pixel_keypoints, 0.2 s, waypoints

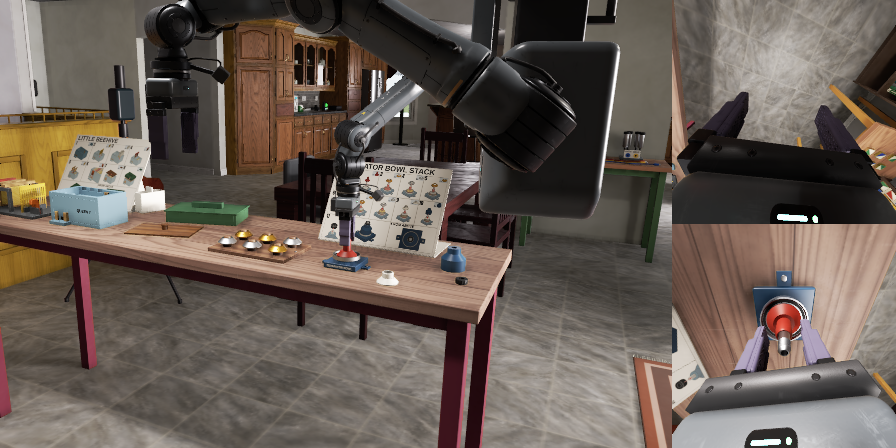R 31 42 1542, -2 97 24, -24 23 -94, 46. L -288 -134 996, -2 97 24, -24 23 -94, 94. Base. Camera 487, 2 -97 -24

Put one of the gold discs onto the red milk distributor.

R512427491515485498507496483 L337285500 B500500500
